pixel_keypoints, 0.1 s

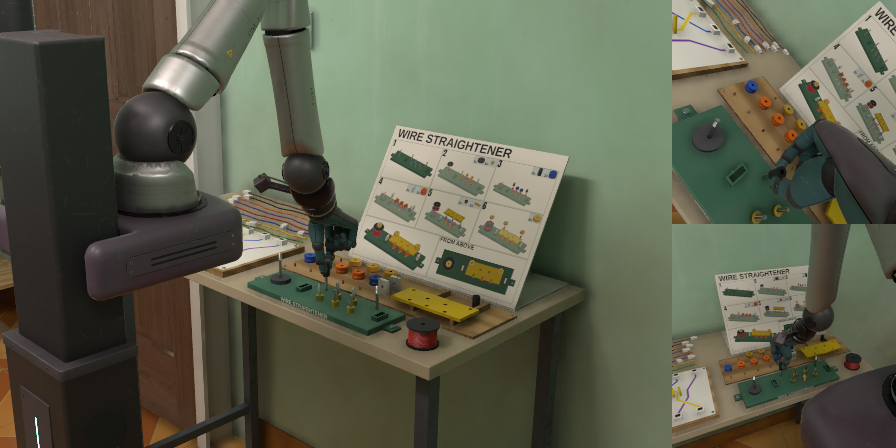R -18 75 1677, 0 96 30, 42 -27 87, 2, tips 15 34 124, 16 58 125, 6 44 69, -10 41 61, -21 39 56. Base. Camera 632, 0 -95 -30

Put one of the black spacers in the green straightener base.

R490485504488578506491574503t501505498i501495499m500500500r500500500l501500500
